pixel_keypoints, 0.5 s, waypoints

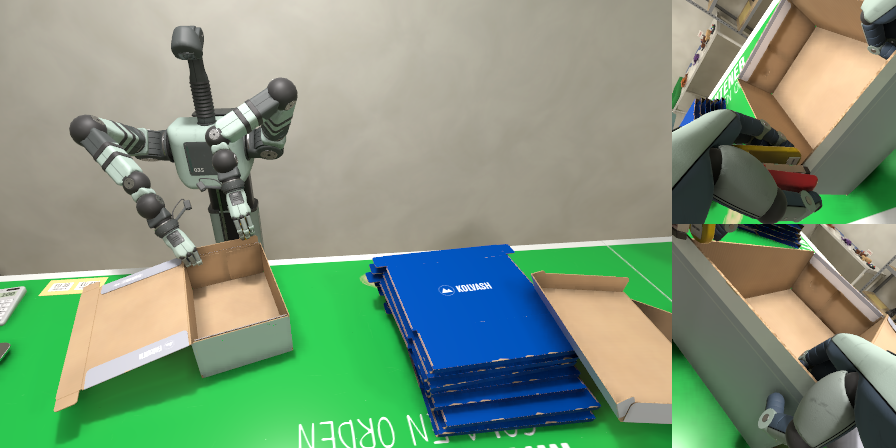R -389 111 1112, 24 72 65, 61 41 -68, 0, tips 15 29 90, 16 43 91, 5 38 53, -8 36 47. L -270 21 1127, 9 80 59, -38 -52 76, 40, tips 13 -13 105, 17 -65 105, 4 -66 105, -11 -59 102. Base. Camera 766, -1 -85 -53

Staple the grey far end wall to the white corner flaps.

R342513500t500507496i501495497m500500500r500499500 L396463506405508503408522509t500498500i500502500m500501500r501500500 B500500500
